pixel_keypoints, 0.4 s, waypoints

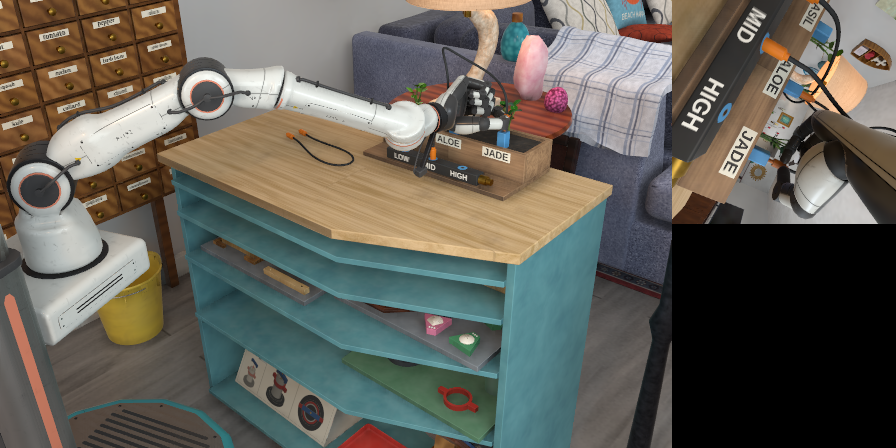R 393 -244 1622, 100 6 6, -2 -55 83, 0, tips 23 52 155, 27 78 157, 9 64 89, -14 62 79, -31 59 72. Camera 738, -5 -87 -48

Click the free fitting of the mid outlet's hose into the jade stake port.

R619337501671347500669339503t505518491i503483489m500500499r499500498l501500500
